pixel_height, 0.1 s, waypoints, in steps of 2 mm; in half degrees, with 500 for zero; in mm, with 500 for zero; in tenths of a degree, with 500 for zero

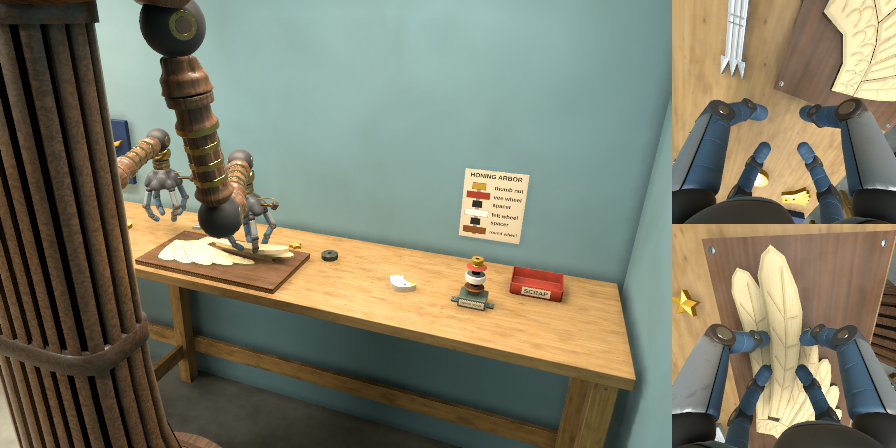R -279 732 1582, 8 100 -4, -93 6 -36, 59, tips 0 -40 178, 42 1 178, 0 39 178, -40 0 178. L -628 711 1801, 0 100 0, 70 0 -72, 67, tips 0 43 178, 44 0 179, 0 -43 179, -43 0 178. Base. Camera 1664, 0 38 92, 100 0 0

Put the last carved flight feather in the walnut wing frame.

R251244465500500500486t500505498i492494497m497496499r503503499 L167213477500500500501t500499500i500500500m500500500r500500500 B500500500
